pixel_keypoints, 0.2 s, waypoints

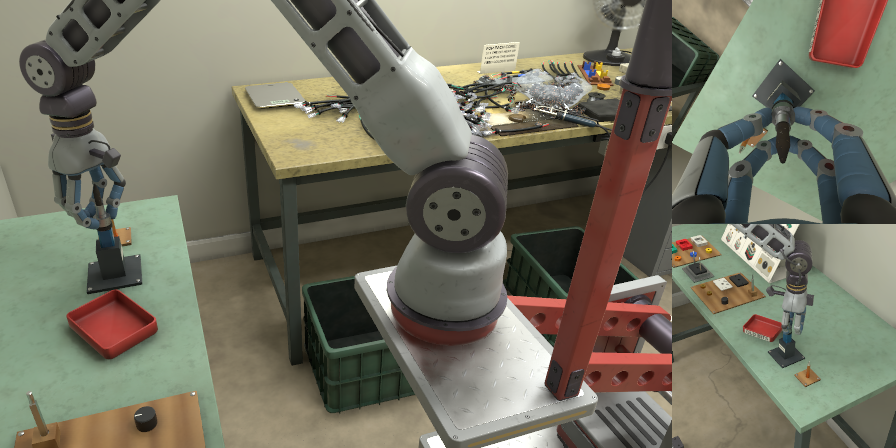R -405 -16 972, -1 86 51, -50 44 -74, 17, tips 19 -17 144, 18 16 145, -18 4 145, -18 -4 145. Camera 613, 0 -85 -52

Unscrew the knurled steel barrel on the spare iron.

R238391484255485481256495490t500541471i500445450m500450445r500550445
